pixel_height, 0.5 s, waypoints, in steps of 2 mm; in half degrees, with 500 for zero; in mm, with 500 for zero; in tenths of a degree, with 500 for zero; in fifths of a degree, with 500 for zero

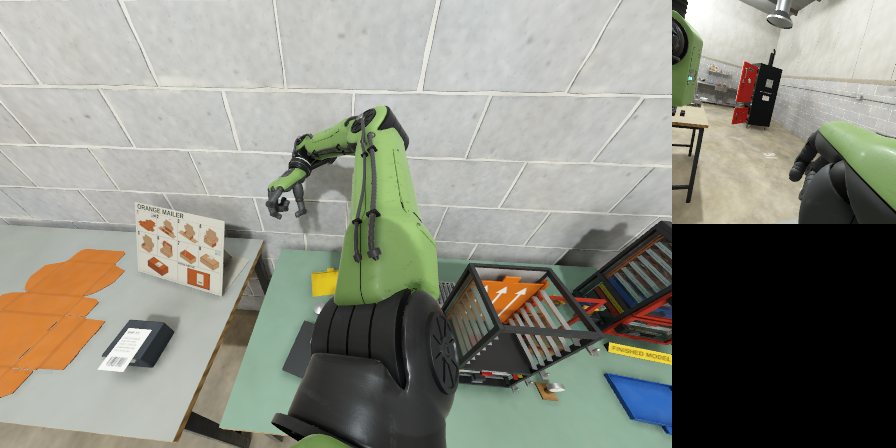R -122 374 442, 3 82 -58, -62 -44 -65, 29, tips 16 17 107, 16 77 108, 6 44 74, -10 40 66. Base. Head -69 41. Camera 1568, 0 66 75, 100 0 0

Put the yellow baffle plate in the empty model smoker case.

R294251535500500500501t499500500i500500500m499499500r500500500
